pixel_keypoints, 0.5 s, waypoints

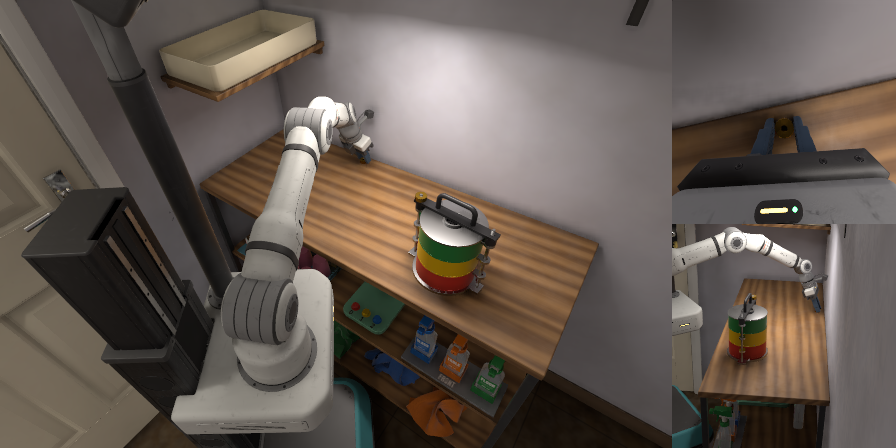R 101 -238 1371, 35 44 82, 69 47 -55, 27. Base. Camera 810, -7 -71 -70

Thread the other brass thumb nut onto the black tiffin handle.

R521360467527390468535396474 B500500500
